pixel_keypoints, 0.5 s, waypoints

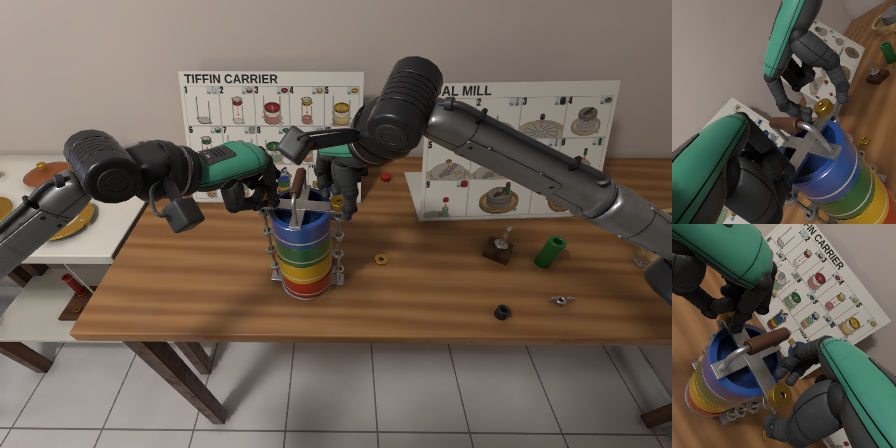R 4 -35 489, 0 69 72, -42 -65 63, 41, tips 15 19 125, 24 75 125, 6 75 125, -10 40 66, -22 39 59. L -100 -35 495, 26 47 85, -66 73 -20, 0, tips 21 -44 80, 17 -51 125, 7 -44 75, -10 -40 66, -22 -39 59. Base. Head 0 42. Camera 543, 0 -70 -72

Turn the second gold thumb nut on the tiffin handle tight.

R502357502509481504493448498t500502500i500497500m500499500r500500500l500500500 L396398522431479516440465517t500500500i500499500m500500500r500500500l500500500 B500500500
